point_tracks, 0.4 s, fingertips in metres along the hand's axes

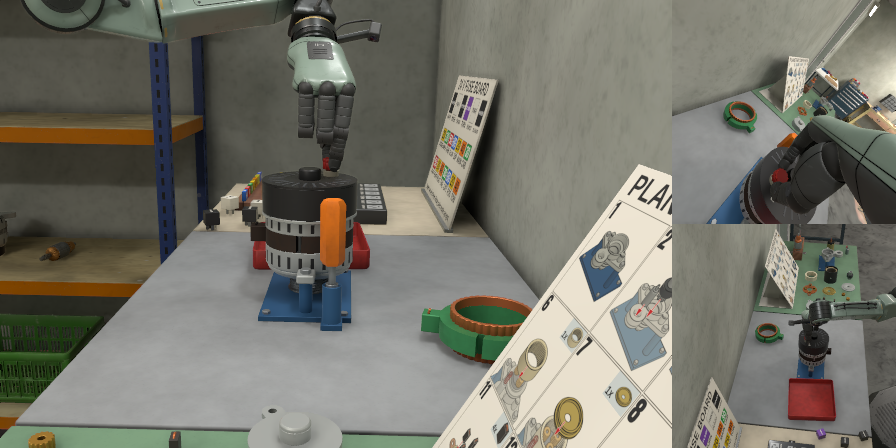R -6 -94 882, -2 97 24, 14 24 -96, 9, tips 19 35 148, 21 74 150, 8 53 88, -13 48 78. Base. Camera 323, 2 -97 -25
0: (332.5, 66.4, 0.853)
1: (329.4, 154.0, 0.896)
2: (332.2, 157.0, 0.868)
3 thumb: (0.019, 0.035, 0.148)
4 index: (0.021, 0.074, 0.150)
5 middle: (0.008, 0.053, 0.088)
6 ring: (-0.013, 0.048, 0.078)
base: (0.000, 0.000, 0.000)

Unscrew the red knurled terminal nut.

0: (331.9, 66.5, 0.851)
1: (325.5, 154.8, 0.888)
2: (335.7, 156.4, 0.874)
3 thumb: (0.021, 0.053, 0.143)
4 index: (0.024, 0.059, 0.144)
5 middle: (0.008, 0.053, 0.081)
6 ring: (-0.013, 0.048, 0.072)
